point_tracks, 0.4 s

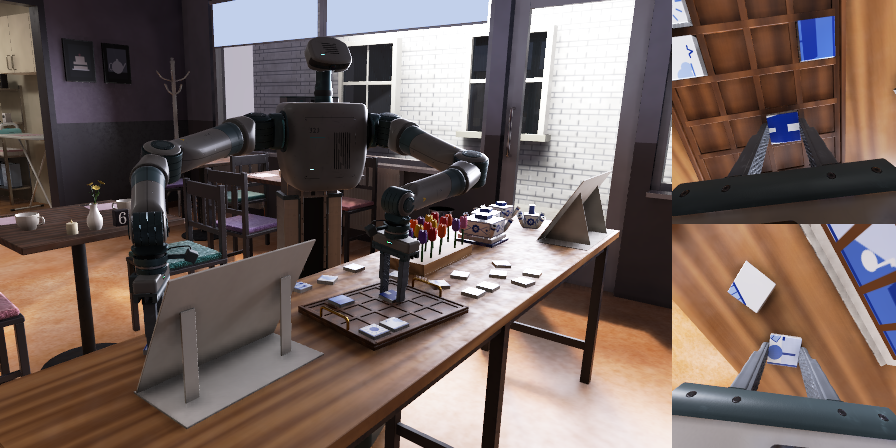R -395 261 1143, -1 97 23, 10 23 -97, 51. L 153 188 1415, -3 95 31, -65 -25 72, 51. Base. Camera 1276, 1 -97 -23
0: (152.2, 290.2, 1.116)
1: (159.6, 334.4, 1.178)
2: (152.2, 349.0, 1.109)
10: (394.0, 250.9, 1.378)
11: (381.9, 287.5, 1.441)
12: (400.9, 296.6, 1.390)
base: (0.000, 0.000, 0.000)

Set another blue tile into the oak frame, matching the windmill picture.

0: (152.2, 290.4, 1.115)
1: (159.2, 335.6, 1.173)
2: (152.7, 348.3, 1.113)
10: (392.5, 251.4, 1.389)
11: (382.8, 290.6, 1.439)
12: (399.4, 296.9, 1.393)
